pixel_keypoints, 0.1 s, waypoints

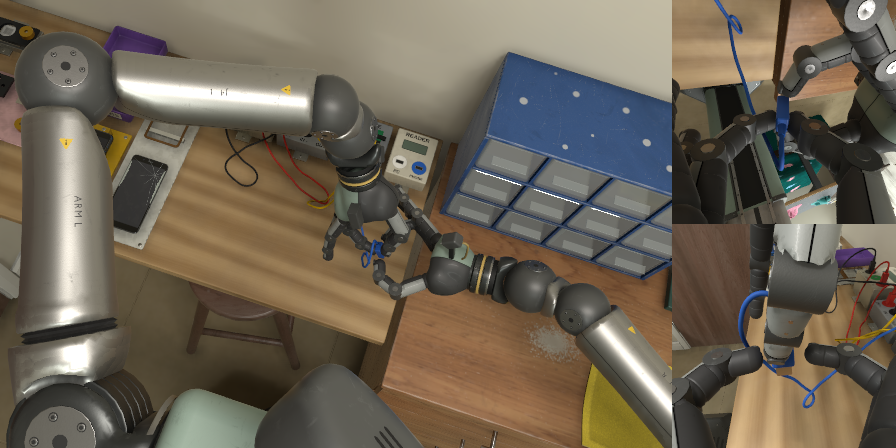R 66 40 1025, -94 -22 28, 32 -87 38, 30, tips 0 -25 129, 23 97 134, 0 23 131, -23 99 132. L 67 36 1008, 22 68 70, 92 9 -37, 3, tips 0 10 144, 23 -84 142, 0 -11 146, -23 -78 145. Base. Camera 1126, 9 -37 -92

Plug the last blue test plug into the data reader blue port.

R626568497545564497556518498t500500500i500507494m500500500r500502498 L527450500547534501536533499t500476487i500505503m500536476r500501500 B500500500
